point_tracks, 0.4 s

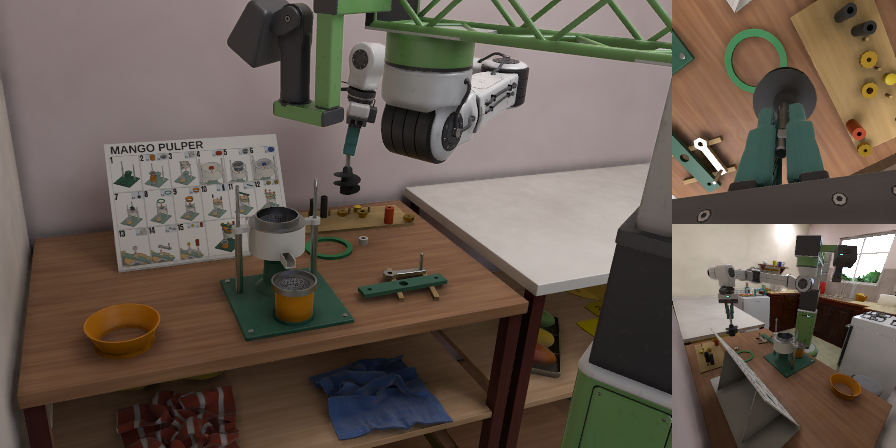R 34 -187 1575, -19 90 39, 2 -39 92, 11. Base. Camera 703, 4 -92 -40
0: (358.6, 101.1, 1.528)
1: (348.6, 149.8, 1.560)
2: (348.6, 146.3, 1.589)
base: (0.000, 0.000, 0.000)

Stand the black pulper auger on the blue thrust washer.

0: (336.3, 95.1, 1.449)
1: (329.2, 147.0, 1.479)
2: (325.5, 144.7, 1.495)
